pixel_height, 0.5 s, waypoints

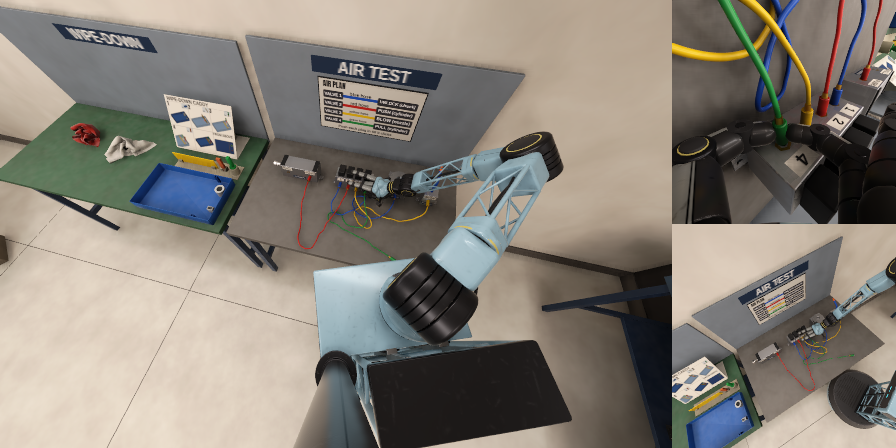R 153 1050 729, -65 68 35, -66 -73 19, 9, tips 0 -21 157, 30 118 163, 0 11 160, -30 126 156. Camera 1094, 0 89 45, 100 0 0

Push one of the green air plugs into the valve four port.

R364189046493494502491t500514492i500502498m500477485r500500500
